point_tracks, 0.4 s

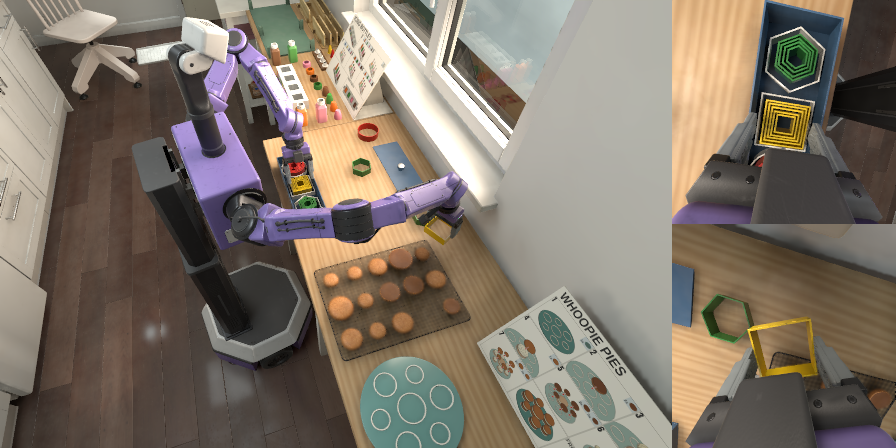R 345 5 1222, 14 49 86, 70 57 -44, 79. L -132 -174 1399, 10 83 55, -95 24 -18, 75. Base. Camera 1928, 0 -60 -80
0: (445.8, 204.7, 1.119)
1: (429.2, 216.0, 1.244)
2: (454.3, 233.5, 1.200)
10: (294.1, 145.7, 1.333)
11: (286.9, 179.0, 1.391)
12: (311.8, 173.4, 1.408)
base: (0.000, 0.000, 0.000)

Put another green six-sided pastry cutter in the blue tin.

0: (407.3, 190.2, 1.153)
1: (397.4, 203.4, 1.275)
2: (415.8, 219.2, 1.235)
10: (321.0, 134.2, 1.324)
11: (309.2, 165.8, 1.395)
12: (337.3, 161.6, 1.409)
